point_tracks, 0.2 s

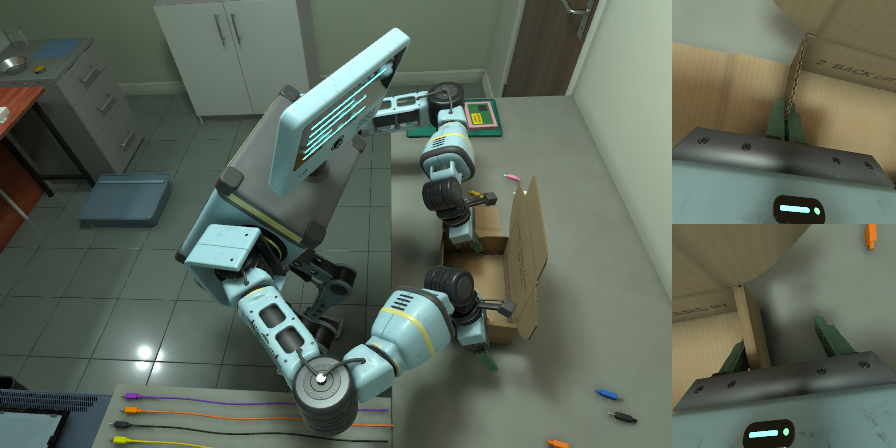R 328 263 911, 54 70 46, -19 64 -74, 80. L 362 56 1088, 58 60 56, -19 76 -62, 2. Base. Camera 927, -9 -64 -76
0: (466.4, 312.2, 0.856)
1: (487.3, 326.9, 0.949)
2: (490.8, 367.1, 0.874)
10: (457.4, 216.6, 1.021)
11: (477.2, 248.6, 1.081)
12: (477.1, 241.7, 1.095)
base: (0.000, 0.000, 0.000)

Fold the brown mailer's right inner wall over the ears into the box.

0: (465.3, 317.7, 0.870)
1: (486.7, 332.6, 0.961)
2: (489.9, 372.2, 0.886)
10: (457.5, 218.4, 1.030)
11: (477.2, 249.7, 1.091)
12: (477.1, 243.5, 1.103)
